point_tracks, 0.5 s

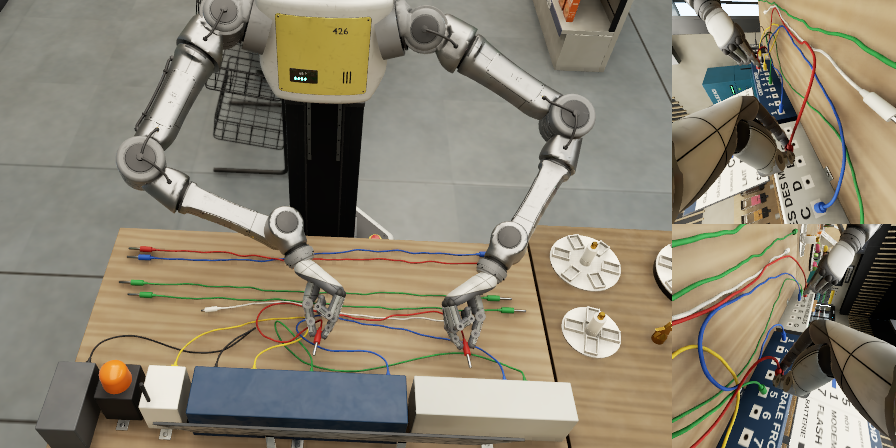R -34 224 1324, -15 98 -11, 99 15 -8, 1, tips 16 38 134, 17 61 136, 7 49 68, -12 47 60. L 270 249 1321, 6 99 -11, 100 -5 7, 1, tips 17 -38 133, 19 -61 134, 7 -49 67, -11 -47 60. Base. Camera 1246, 3 -65 -76
0: (327.5, 273.2, 1.337)
1: (313.7, 329.0, 1.324)
2: (323.5, 330.6, 1.323)
3: (0.016, 0.038, 0.134)
4: (0.017, 0.061, 0.136)
5: (0.007, 0.049, 0.068)
6: (-0.012, 0.047, 0.060)
10: (459.2, 284.2, 1.334)
11: (468.9, 341.3, 1.322)
12: (459.0, 341.9, 1.321)
13: (0.017, -0.038, 0.133)
14: (0.019, -0.061, 0.134)
15: (0.007, -0.049, 0.067)
16: (-0.011, -0.047, 0.060)
base: (0.000, 0.000, 0.000)

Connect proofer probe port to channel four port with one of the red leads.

0: (334.7, 286.3, 1.333)
1: (327.2, 343.6, 1.320)
2: (336.7, 344.0, 1.320)
3: (0.020, 0.063, 0.124)
4: (0.022, 0.036, 0.125)
6: (-0.011, 0.046, 0.060)
10: (464.9, 291.9, 1.333)
11: (468.2, 349.7, 1.320)
12: (458.7, 349.2, 1.320)
13: (0.012, -0.048, 0.130)
14: (0.020, -0.053, 0.131)
16: (-0.011, -0.046, 0.060)
